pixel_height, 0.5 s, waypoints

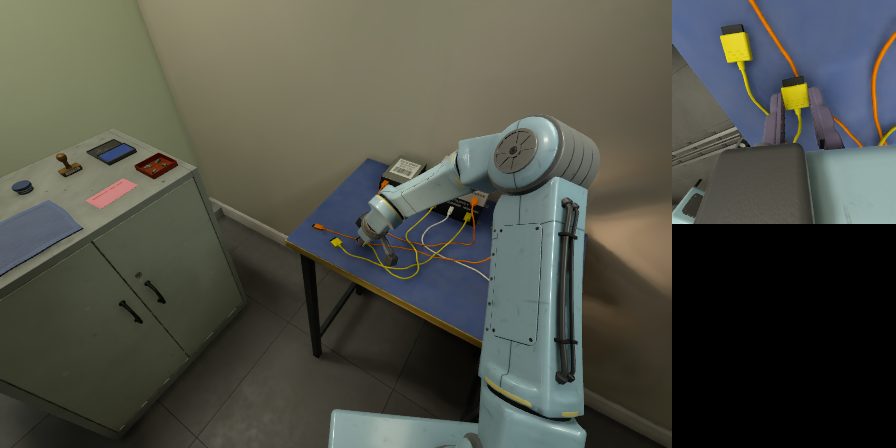R 71 649 569, -27 92 28, 73 0 69, 24. Base. Camera 679, 0 71 70, 100 0 0

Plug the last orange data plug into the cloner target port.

R358246020500482500476 B500500500
